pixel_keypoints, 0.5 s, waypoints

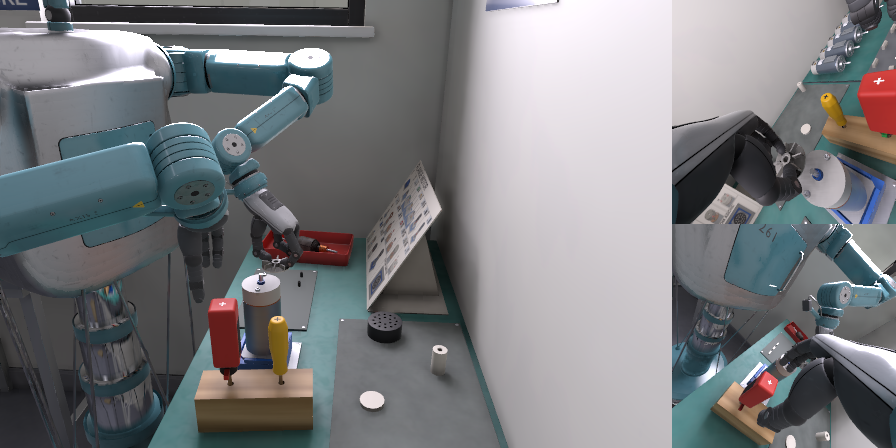R -183 71 670, -4 90 43, -4 -43 90, 71, tips 15 4 124, 24 90 125, 6 89 125. L -107 75 873, -1 93 38, -90 -17 40, 11, tips 17 -27 108, 18 -61 110, 7 -45 63. Base. Camera 619, 1 -93 -38

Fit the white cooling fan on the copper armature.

R363456500362600504376551497t500500500i500500500m500501500 L428472498427563496436566501t501492496i502511494m500500500 B500500500
